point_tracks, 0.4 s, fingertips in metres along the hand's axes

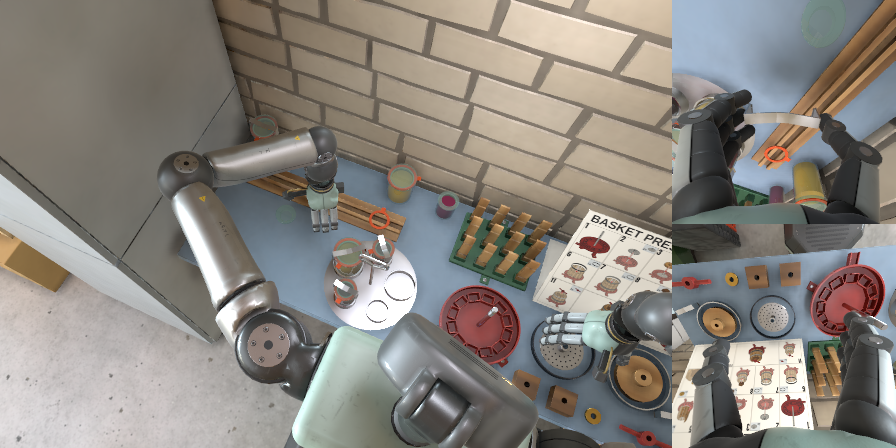R 498 242 1007, 1 42 91, -91 -36 18, 126, tips 0 -75 145, 23 74 147, 0 74 147, -23 74 147. L -33 -35 1324, 0 42 91, -11 -90 42, 81, tips 0 49 145, 23 -44 147, 0 -50 146, -23 -43 146. Base. Camera 1291, -1 -41 -91
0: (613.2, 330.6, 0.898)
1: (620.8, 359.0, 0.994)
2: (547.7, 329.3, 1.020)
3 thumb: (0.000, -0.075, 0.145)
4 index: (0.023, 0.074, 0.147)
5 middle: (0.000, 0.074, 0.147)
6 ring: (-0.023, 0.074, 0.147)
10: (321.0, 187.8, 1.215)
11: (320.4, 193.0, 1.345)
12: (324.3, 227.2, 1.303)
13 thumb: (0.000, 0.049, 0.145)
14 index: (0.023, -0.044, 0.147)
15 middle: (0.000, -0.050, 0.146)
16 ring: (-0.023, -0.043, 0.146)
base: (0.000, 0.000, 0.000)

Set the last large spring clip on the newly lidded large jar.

0: (613.5, 330.8, 0.898)
1: (620.9, 359.1, 0.994)
2: (547.9, 329.4, 1.020)
10: (357.9, 168.4, 1.210)
11: (351.8, 178.1, 1.337)
12: (361.2, 206.0, 1.302)
13 thumb: (0.000, 0.042, 0.145)
14 index: (0.023, -0.042, 0.147)
15 middle: (0.000, -0.043, 0.147)
16 ring: (-0.023, -0.041, 0.147)
